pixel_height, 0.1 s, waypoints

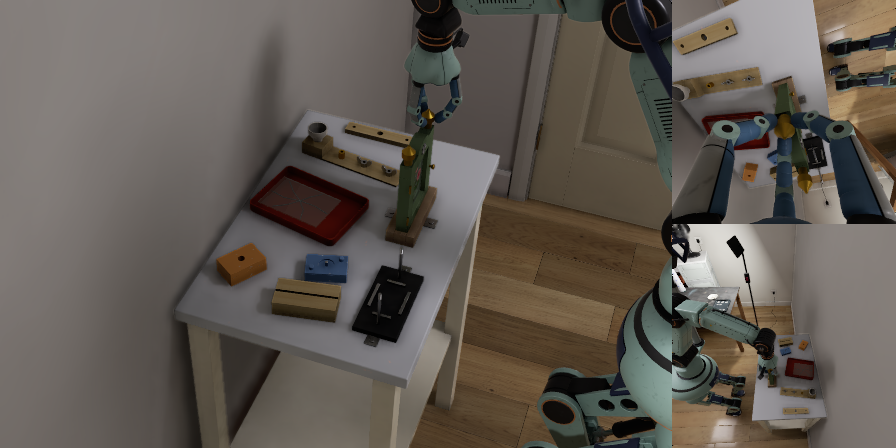R 181 1111 1496, 0 100 0, 37 0 -93, 20, tips 0 -17 146, 16 8 146, -16 10 146. Base. Camera 1315, 1 68 74, 100 -1 0

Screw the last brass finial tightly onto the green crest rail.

R427113205500602500485t500504498i493496497m505497498 B500500500
